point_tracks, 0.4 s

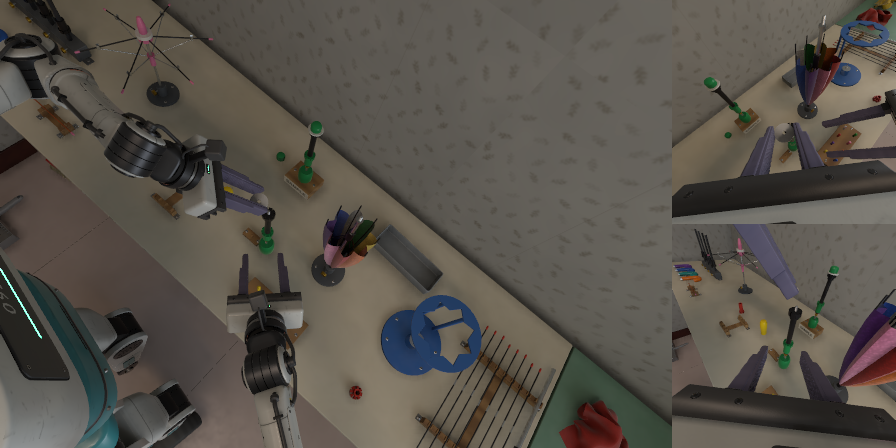R -151 77 770, -19 -56 81, 98 -1 21, 60. L -155 -48 731, 46 21 86, 21 92 -34, 35. Base. Camera 935, 19 -39 -90
0: (263.9, 302.3, 0.673)
1: (242.5, 260.9, 0.761)
2: (281.5, 259.6, 0.778)
10: (210.8, 179.9, 0.628)
11: (258.5, 211.3, 0.722)
12: (254.5, 186.6, 0.740)
base: (0.000, 0.000, 0.000)

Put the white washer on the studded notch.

0: (264.0, 302.1, 0.672)
1: (242.5, 260.7, 0.761)
2: (281.5, 259.4, 0.778)
10: (227.0, 190.2, 0.631)
11: (272.8, 214.5, 0.730)
12: (265.3, 191.8, 0.745)
